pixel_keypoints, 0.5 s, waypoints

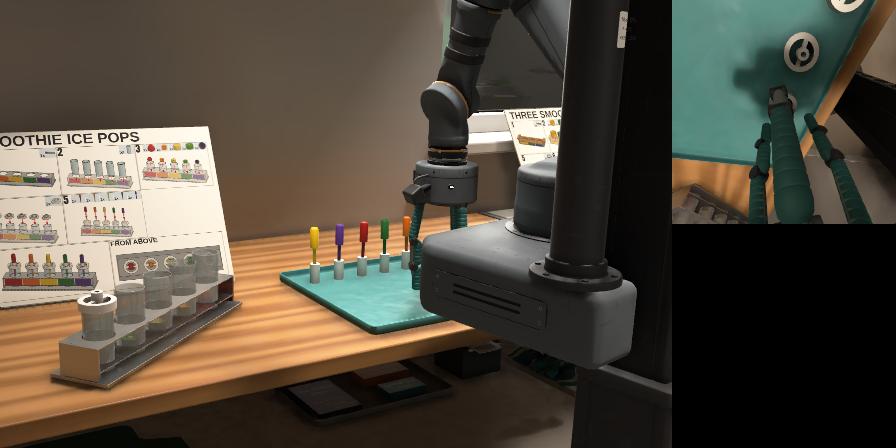R 175 96 1366, -2 98 22, 100 1 1, 67. Base. Camera 445, 2 -97 -23

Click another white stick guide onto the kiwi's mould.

R606500504586604505619605504 B500500500
